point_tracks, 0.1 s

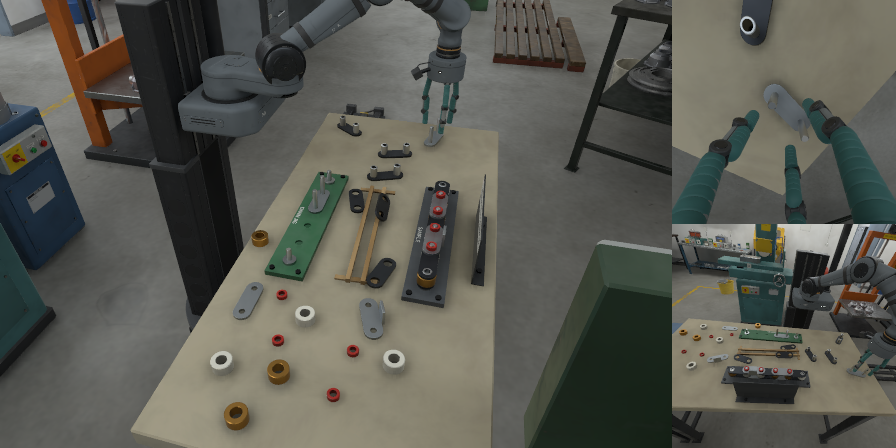R 302 -298 1449, 0 79 62, -87 -30 39, 68. Base. Camera 1581, -1 -78 -62
0: (443.1, 82.1, 1.375)
1: (452.2, 124.8, 1.432)
2: (423.7, 118.1, 1.467)
base: (0.000, 0.000, 0.000)

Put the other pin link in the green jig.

0: (442.2, 92.2, 1.392)
1: (451.1, 133.9, 1.450)
2: (423.1, 126.9, 1.485)
